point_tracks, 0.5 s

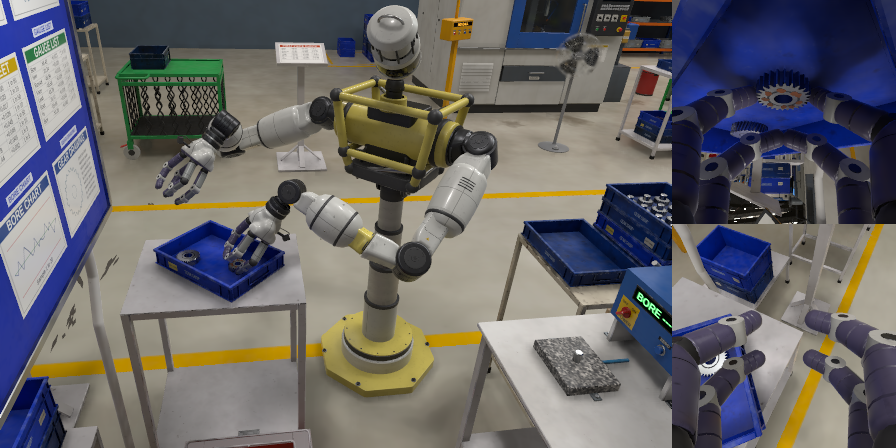R -635 -123 1906, -62 78 -7, -59 -41 69, 54, tips 29 -40 235, 29 39 234, -29 39 234, -29 -40 235. L -372 127 1806, -66 71 25, 21 49 -85, 62, tips 29 43 234, 29 -45 234, -29 -10 225, -29 10 225. Camera 1063, 4 -87 -49
0: (189.0, 166.5, 1.914)
1: (172.4, 194.3, 1.880)
2: (165.4, 187.2, 1.931)
3: (0.029, -0.040, 0.235)
4: (0.029, 0.039, 0.234)
5: (-0.029, 0.039, 0.234)
6: (-0.029, -0.040, 0.235)
10: (252.6, 234.7, 1.776)
11: (232.6, 264.4, 1.771)
12: (231.8, 251.9, 1.841)
13: (0.029, 0.043, 0.234)
14: (0.029, -0.045, 0.234)
15: (-0.029, -0.010, 0.225)
16: (-0.029, 0.010, 0.225)

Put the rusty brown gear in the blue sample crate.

0: (189.0, 166.5, 1.914)
1: (172.5, 194.4, 1.880)
2: (165.4, 187.2, 1.931)
3: (0.029, -0.039, 0.235)
4: (0.029, 0.040, 0.235)
5: (-0.029, 0.040, 0.235)
10: (252.6, 235.1, 1.777)
11: (232.8, 266.9, 1.761)
12: (231.8, 250.5, 1.853)
13: (0.029, 0.059, 0.234)
14: (0.029, -0.061, 0.235)
15: (-0.029, -0.040, 0.231)
16: (-0.029, 0.040, 0.231)
